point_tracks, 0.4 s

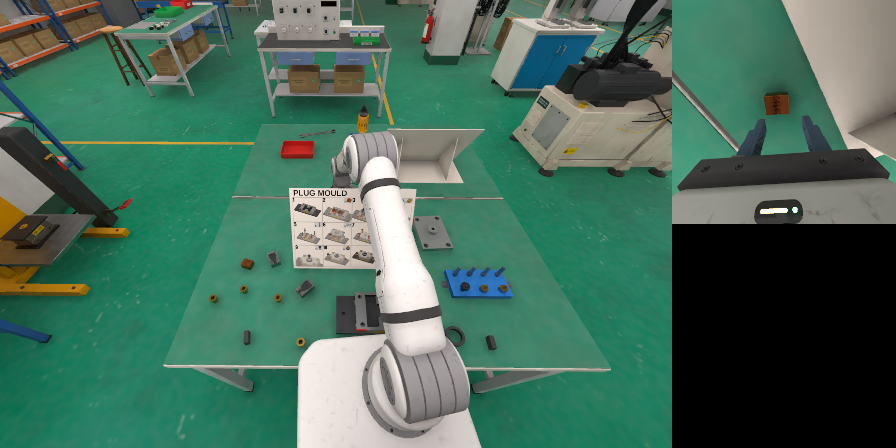R 22 -64 1042, 0 64 77, -43 69 -58, 52. Base. Camera 1601, 0 -65 -76
0: (340.6, 187.0, 0.950)
1: (343.5, 202.7, 1.063)
2: (336.6, 213.7, 1.021)
base: (0.000, 0.000, 0.000)

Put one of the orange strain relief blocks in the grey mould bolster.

0: (343.7, 186.3, 0.946)
1: (346.4, 202.4, 1.059)
2: (339.4, 213.3, 1.017)
